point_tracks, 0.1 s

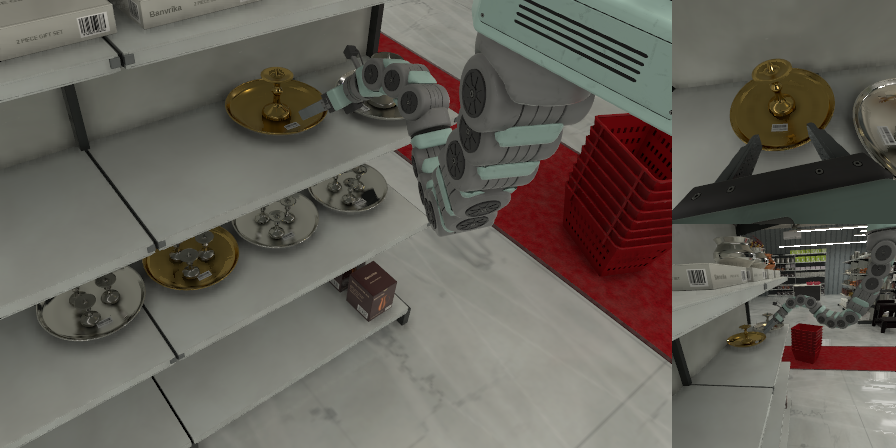R -48 -290 1463, -61 13 78, 65 -49 59, 77. Base. Camera 882, 8 -72 -69
0: (345.8, 91.8, 1.370)
1: (302.3, 113.7, 1.435)
2: (328.4, 99.2, 1.492)
base: (0.000, 0.000, 0.000)

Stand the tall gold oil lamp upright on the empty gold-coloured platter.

0: (360.0, 95.3, 1.347)
1: (314.8, 116.8, 1.411)
2: (340.7, 102.1, 1.469)
